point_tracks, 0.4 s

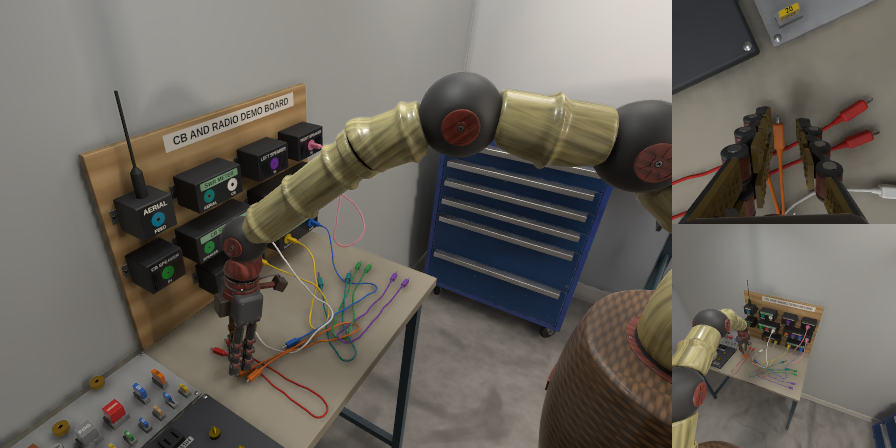R -202 273 893, -15 89 43, -56 -43 71, 23. Camera 743, 1 -86 -52
0: (239.0, 309.6, 0.841)
1: (240.3, 364.1, 0.878)
2: (231.7, 350.4, 0.908)

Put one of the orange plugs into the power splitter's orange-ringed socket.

0: (238.7, 317.9, 0.848)
1: (239.9, 371.7, 0.884)
2: (231.4, 357.8, 0.914)
